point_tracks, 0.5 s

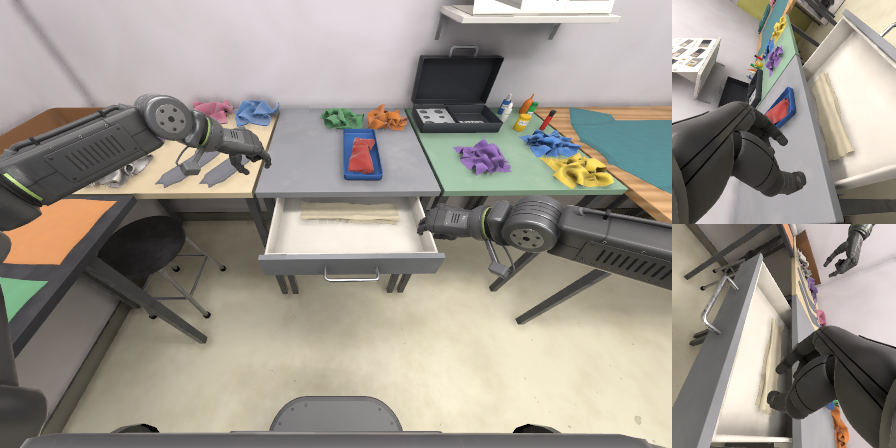R 215 23 549, 0 26 96, -93 -35 10, 12, tips 11 22 103, 15 56 107, 5 37 62, -8 33 55, -18 33 50. L -189 -133 562, 0 36 93, -94 32 -13, 22, tips 13 -15 104, 13 -64 105, 5 -37 62, -8 -34 55, -18 -33 50. Base. Head 0 49. Camera 1268, 0 -66 -75
0: (452.4, 218.3, 0.433)
1: (434.6, 235.5, 0.547)
2: (421.2, 230.5, 0.550)
3: (0.011, 0.022, 0.103)
4: (0.015, 0.056, 0.107)
5: (0.005, 0.037, 0.062)
6: (-0.008, 0.033, 0.055)
7: (-0.018, 0.033, 0.050)
10: (235.7, 130.4, 0.450)
11: (246.5, 169.7, 0.559)
12: (264.1, 164.5, 0.565)
13: (0.013, -0.015, 0.104)
14: (0.013, -0.064, 0.105)
15: (0.005, -0.037, 0.062)
16: (-0.008, -0.034, 0.055)
17: (-0.018, -0.033, 0.050)
base: (0.000, 0.000, 0.000)
head: (0.001, 0.852)

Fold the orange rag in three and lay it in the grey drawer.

0: (442.2, 150.4, 0.439)
1: (428.7, 187.0, 0.548)
2: (412.0, 179.3, 0.555)
3: (0.012, 0.015, 0.104)
4: (0.013, 0.065, 0.106)
6: (-0.008, 0.034, 0.055)
14: (0.013, -0.065, 0.105)
16: (-0.008, -0.034, 0.054)
base: (0.000, 0.000, 0.001)
